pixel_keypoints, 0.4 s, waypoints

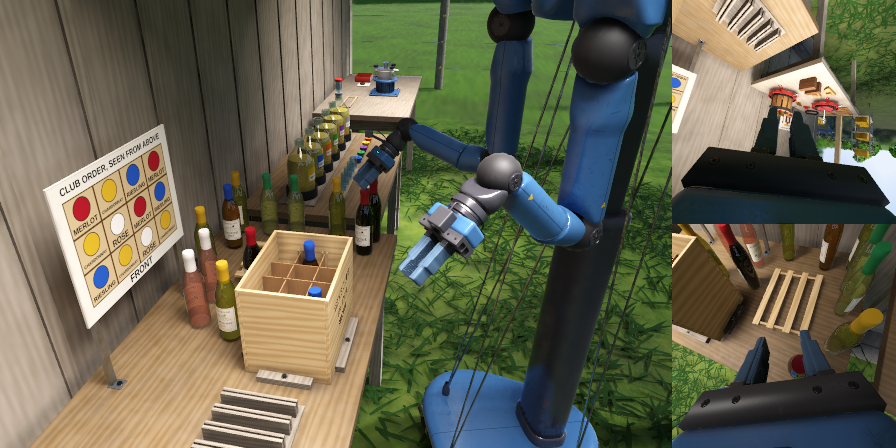R 80 -139 1615, -66 73 15, -30 -45 84, 44. L 131 82 837, -67 74 -5, 51 40 -76, 20. Base. Camera 922, -2 -88 -47

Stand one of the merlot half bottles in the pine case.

R552392511529437515524426515 L622492500583579499568562500 B500500500
